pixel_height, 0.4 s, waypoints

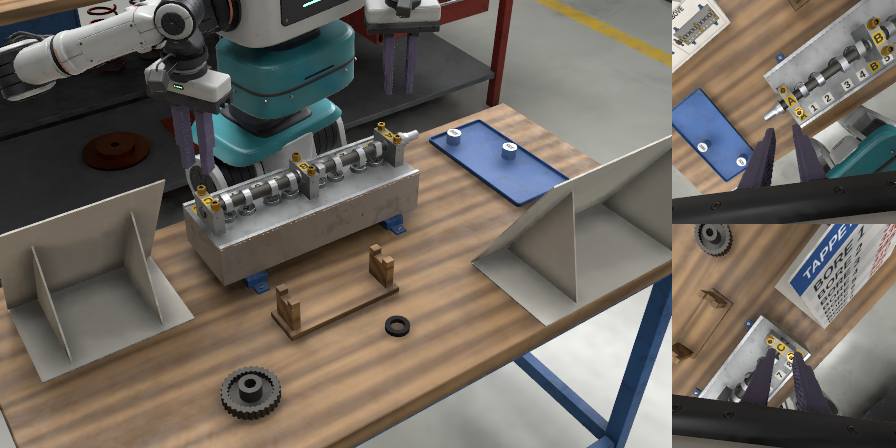R -225 761 1117, 0 100 0, -90 0 45, 26. L 117 760 1368, 0 100 0, -100 0 -9, 26. Base. Camera 995, 0 62 78, 100 0 0

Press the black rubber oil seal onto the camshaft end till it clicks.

R239190200500489500530 L397085235 B500500500
